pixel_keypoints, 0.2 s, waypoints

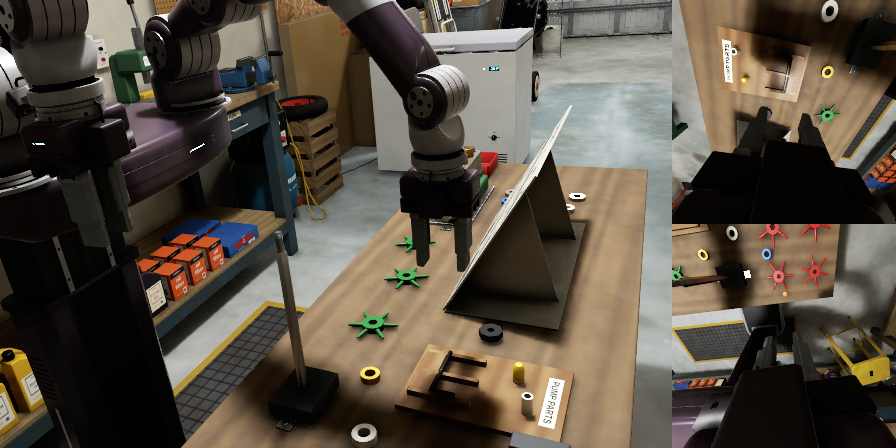R -243 3 626, 10 90 41, -38 42 -82, 26. L 147 46 813, 11 91 41, -89 -9 45, 46. Base. Camera 1385, -11 -91 -40

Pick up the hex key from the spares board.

R247378519 L602455513 B500500500
